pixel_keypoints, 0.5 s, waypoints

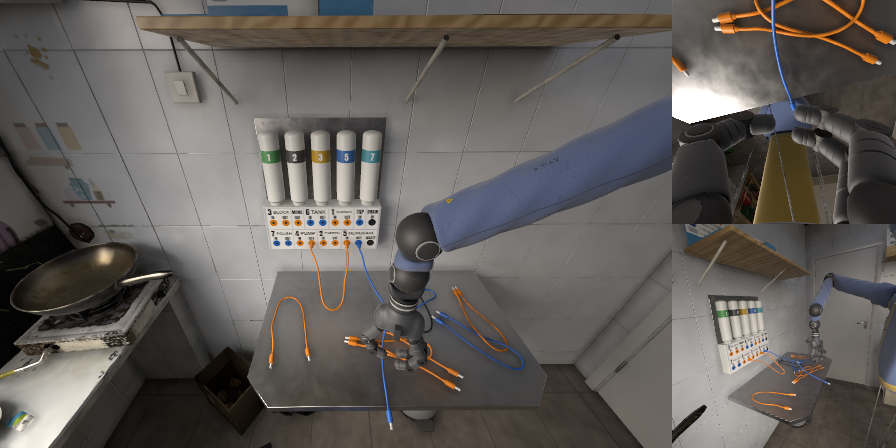R 137 338 624, -5 90 44, 95 18 -26, 20, tips 0 -22 159, 15 21 160, -15 21 160. Base. Head 7 31. Camera 773, 0 -86 -51

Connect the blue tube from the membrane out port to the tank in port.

R567714422552762422569765435t500500500i500500500m500500500 B500500500 E500500
